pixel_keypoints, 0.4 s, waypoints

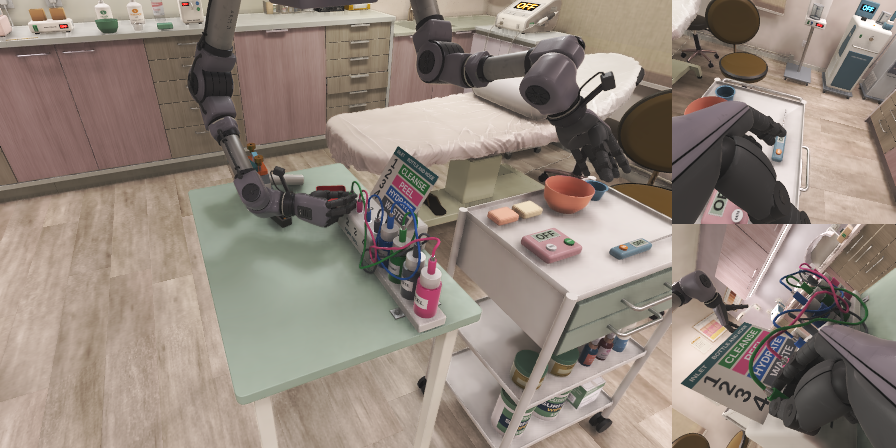R 33 -69 1039, 87 -26 41, 49 47 -74, 8, tips 15 36 124, 21 59 127, 5 59 126, -12 43 56, -28 40 51. L 528 -98 780, 36 93 -10, -68 19 -71, 96, tips 15 12 123, 26 -105 124, 5 -106 125, -16 -106 122, -40 -102 103. Base. Camera 623, 0 -82 -57

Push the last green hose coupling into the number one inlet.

R469475500507454503515462498t500498500i500502499m500501500r500500500l500500501 L747338501 B500500500
